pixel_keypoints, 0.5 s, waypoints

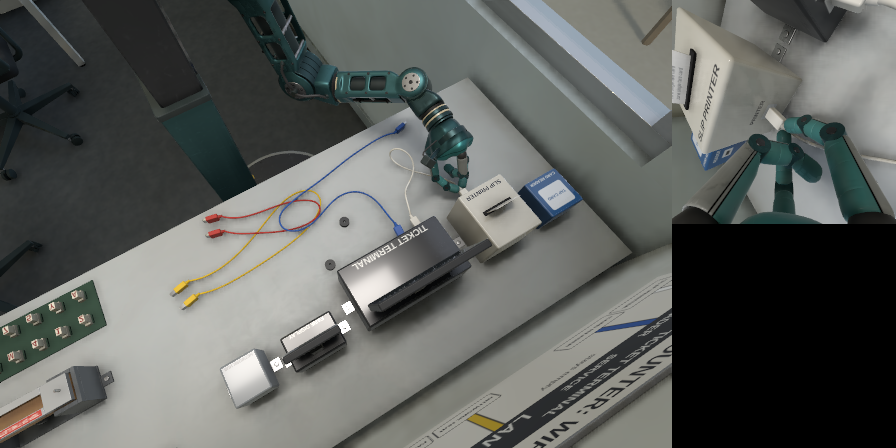R 281 -86 830, 39 78 49, -33 -38 86, 16, tips 0 29 105, 8 5 150, -9 5 150. Base. Camera 798, -5 -37 -93

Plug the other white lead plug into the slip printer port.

R609372500629448492615438508t500500500i512507500m488507500 B500500500
